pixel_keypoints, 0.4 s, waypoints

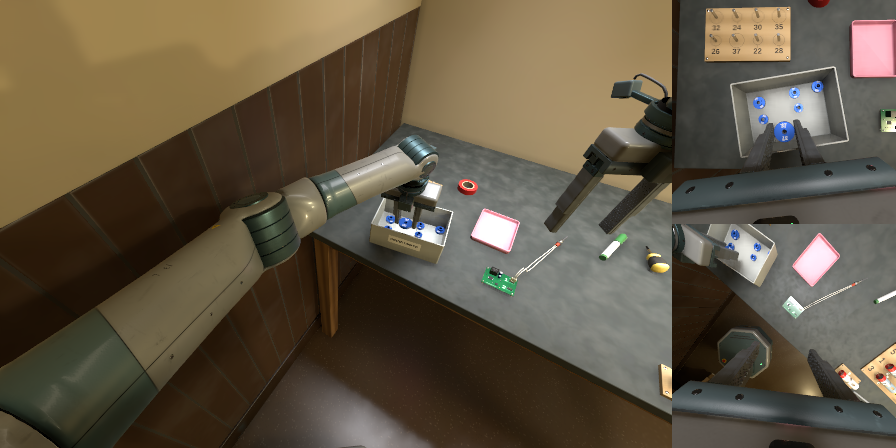R 422 0 521, -6 70 71, 100 3 6, 90. L 192 -9 830, 13 48 87, 91 30 -30, 36. Camera 1514, 0 -68 -73

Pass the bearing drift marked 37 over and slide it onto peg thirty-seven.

R759403634684472600728497593 L567443468586478462568475469
